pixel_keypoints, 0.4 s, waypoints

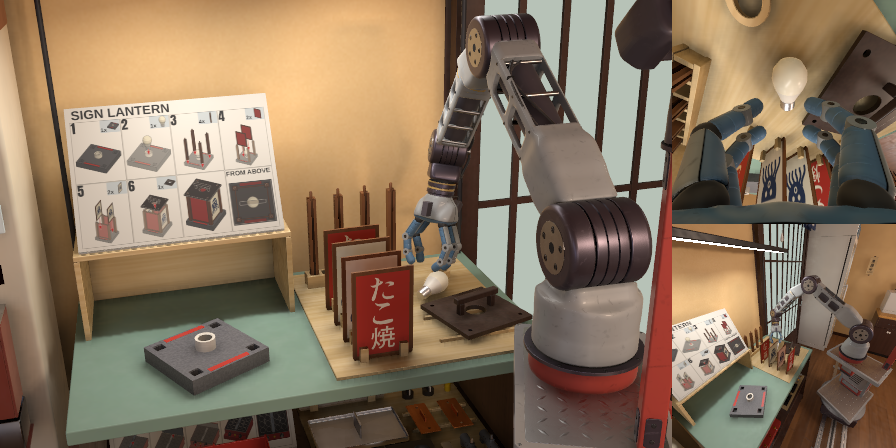R 203 81 1823, -15 97 17, 77 22 -60, 45, tips 19 -30 146, 18 31 146, -18 30 147, -18 -30 146. Base. Camera 1621, -3 -93 -36

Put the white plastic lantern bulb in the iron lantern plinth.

R623466527594537515618548515t500500500i500500500m500500500r500500500 B500500500
